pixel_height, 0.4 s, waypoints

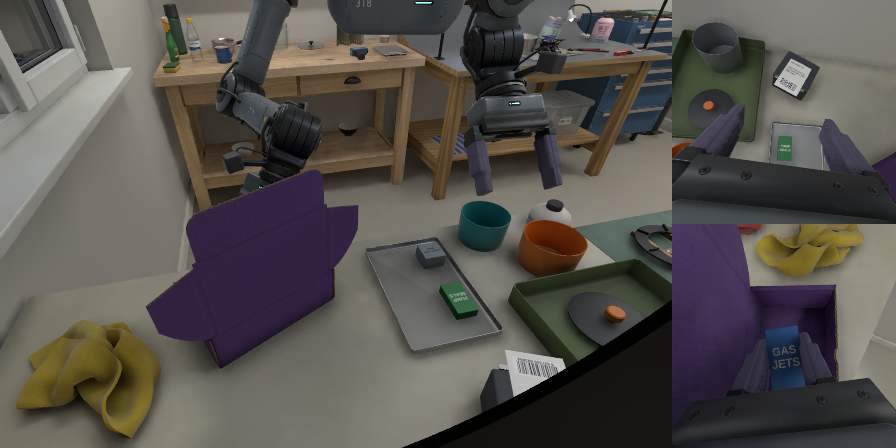R -145 399 452, -38 80 -46, -77 0 64, 38. L 257 270 450, 11 70 -70, -99 0 -16, 94. Camera 533, -1 60 80, 100 1 0

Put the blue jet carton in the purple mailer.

R221268129500507501490 L517182264
